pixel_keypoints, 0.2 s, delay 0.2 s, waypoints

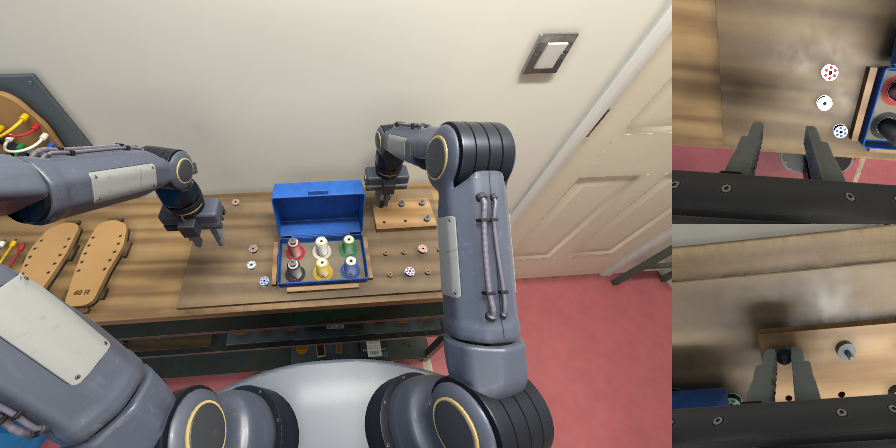R 134 -66 876, 0 59 80, 100 -6 4, 14. L -290 38 683, 0 60 80, 100 -5 4, 40. Base. Head -4 53. Camera 716, 0 -59 -80

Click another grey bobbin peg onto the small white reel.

R550420501540466501548465500 L353473501 B500501500 E501500
